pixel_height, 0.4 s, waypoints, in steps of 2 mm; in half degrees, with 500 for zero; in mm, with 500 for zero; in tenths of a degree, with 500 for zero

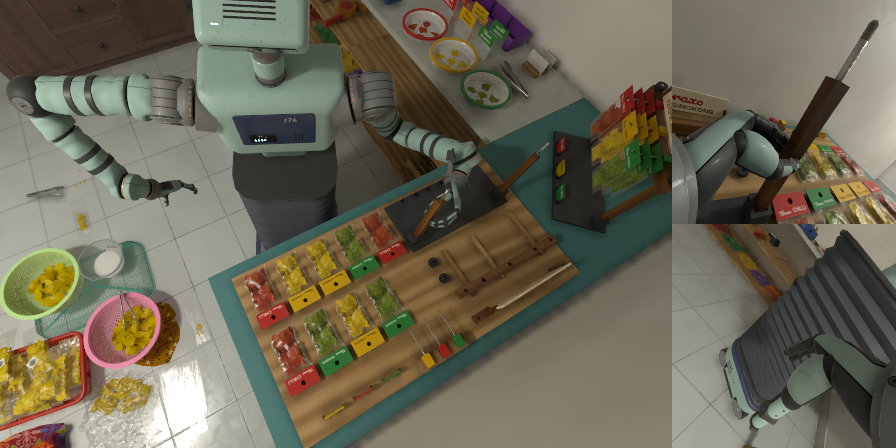R -497 1037 554, 0 100 -1, 82 1 57, 81, tips 13 -10 103, 18 89 104, 3 90 105. L 285 795 376, -83 31 -47, -49 1 87, 13, tips 12 -26 104, 17 -52 105, 3 -52 105. Base. Camera 1749, 4 91 41, 100 -4 0

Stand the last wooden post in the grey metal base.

R179196356 L426221463499500500487t502488497i499507498m500504498 B500500500
